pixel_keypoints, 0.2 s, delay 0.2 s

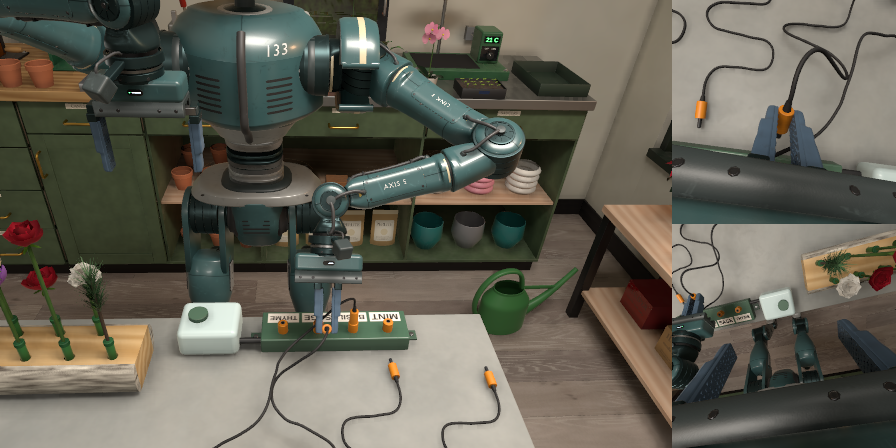R -252 -87 703, -4 83 56, -100 0 -7, 110. L -16 171 854, -3 100 -1, -100 -3 -4, 14. Base. Camera 1562, 4 -83 -56

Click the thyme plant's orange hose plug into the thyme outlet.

R303277500 L465511559459611520470612520 B500500500
